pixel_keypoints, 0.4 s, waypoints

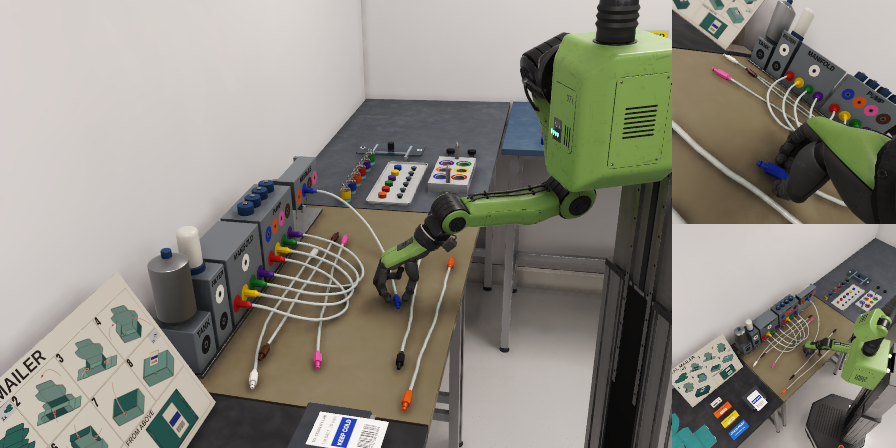R 134 159 1603, -2 92 38, -100 -5 8, 22, tips 13 28 124, 24 64 126, 7 65 126, -10 40 66. Base. Camera 1720, -6 -90 -43

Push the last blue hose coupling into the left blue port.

R562534502564607502553606502t502508500i500488500m500490500r500500500 B500500500
